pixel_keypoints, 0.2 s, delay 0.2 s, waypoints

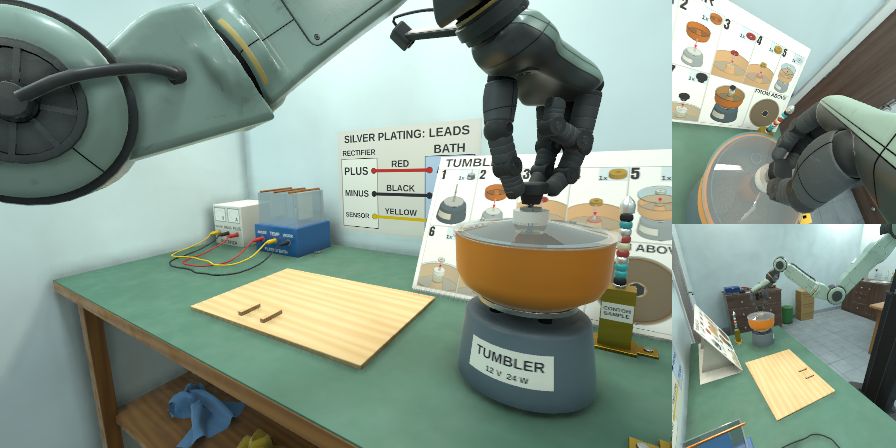R 217 -49 403, 6 98 16, 95 -11 28, 22, tips 19 35 149, 31 75 150, 8 77 150, -14 52 67. Camera 272, -4 -98 -18

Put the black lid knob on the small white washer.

R695267507679436527705435477t501513496i499495498m500490496r500500500
